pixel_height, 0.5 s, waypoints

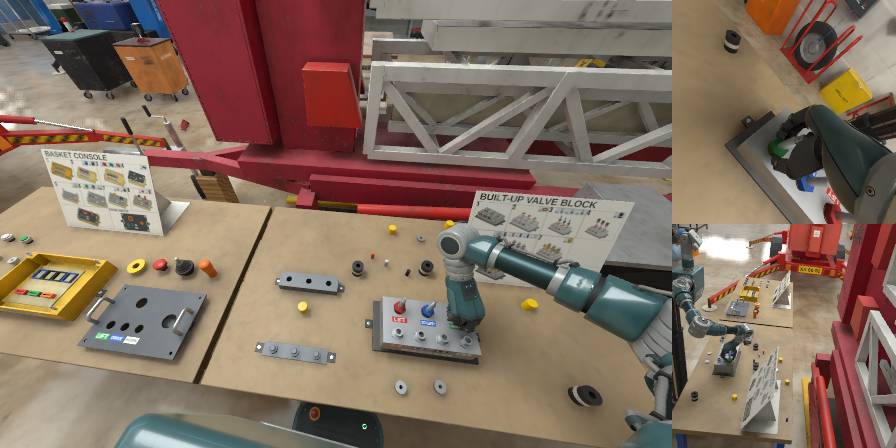R 321 609 210, 2 100 1, 23 0 -97, 27, tips 15 25 124, 24 67 125, 6 66 125, -10 40 66, -21 39 59. Base. Camera 699, 0 76 65, 100 0 0

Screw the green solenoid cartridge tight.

R456313088499570500480t502522493i498486496m500490496r500500494l501502496 B500500500
